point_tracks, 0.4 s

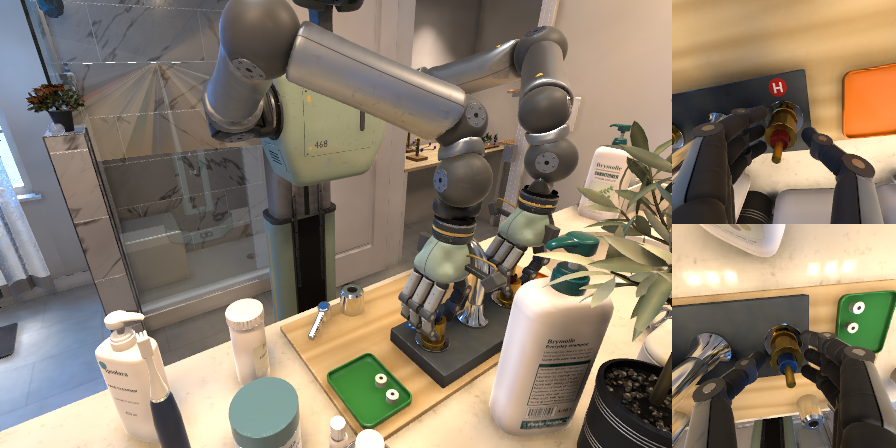R 163 154 577, -5 93 38, -85 16 -51, 44, tips 0 -31 145, 23 27 147, 0 31 146, -23 27 146. L 336 107 672, -7 92 40, 95 -6 30, 42, tips 0 30 145, 23 -27 146, 0 -30 147, -23 -27 146. Base. Camera 467, -1 -91 -41
0: (447.4, 251.5, 0.532)
1: (448.1, 311.6, 0.593)
2: (420.6, 323.2, 0.560)
3: (0.000, -0.031, 0.145)
4: (0.023, 0.027, 0.147)
5: (0.000, 0.031, 0.146)
6: (-0.023, 0.027, 0.146)
10: (529.7, 221.7, 0.625)
11: (524.5, 277.7, 0.682)
12: (498.5, 281.2, 0.663)
13: (0.000, 0.030, 0.145)
14: (0.023, -0.027, 0.146)
15: (0.000, -0.030, 0.147)
16: (-0.023, -0.027, 0.146)
base: (0.000, 0.000, 0.000)

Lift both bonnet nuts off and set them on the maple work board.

0: (450.2, 254.9, 0.523)
1: (454.7, 323.0, 0.567)
2: (416.3, 313.2, 0.583)
3: (0.000, -0.030, 0.145)
4: (0.023, 0.028, 0.147)
5: (0.000, 0.029, 0.147)
6: (-0.023, 0.028, 0.146)
10: (531.7, 224.3, 0.615)
11: (529.7, 286.2, 0.656)
12: (495.5, 274.2, 0.685)
13: (0.000, 0.031, 0.145)
14: (0.023, -0.028, 0.146)
15: (0.000, -0.029, 0.147)
16: (-0.023, -0.028, 0.146)
